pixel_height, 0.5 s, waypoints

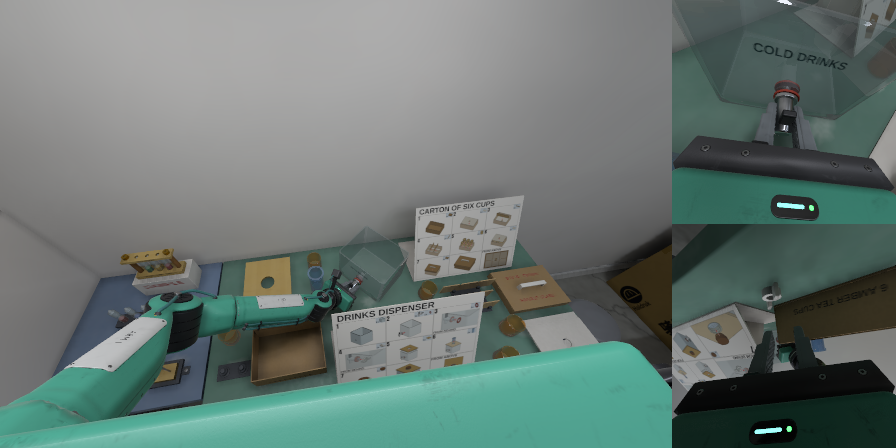R -69 825 68, 21 56 80, -97 1 25, 26. L 63 849 421, 57 57 59, 74 -3 -67, 20. Base. Camera 899, 0 76 65, 100 0 0

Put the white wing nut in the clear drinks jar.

R312403021500500500500 L352285049500500500480 B500500500
